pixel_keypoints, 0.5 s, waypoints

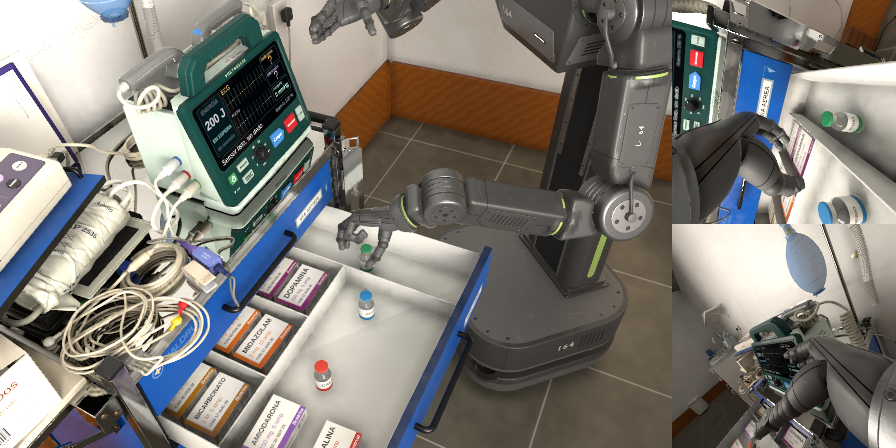R 13 -333 1002, -9 85 -52, -99 -5 9, 81, tips 13 -10 103, 18 89 104, 3 90 105, -11 90 102, -24 88 86. L 39 51 1040, -38 84 39, 73 53 -43, 46, tips 12 -10 105, 20 -69 106, 5 -68 106, -8 -34 54, -18 -34 48. Camera 866, -7 -72 -69

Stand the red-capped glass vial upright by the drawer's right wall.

R512146500 L498583366504701360464675363t500499500i500500500m500500500r500500501l501501502
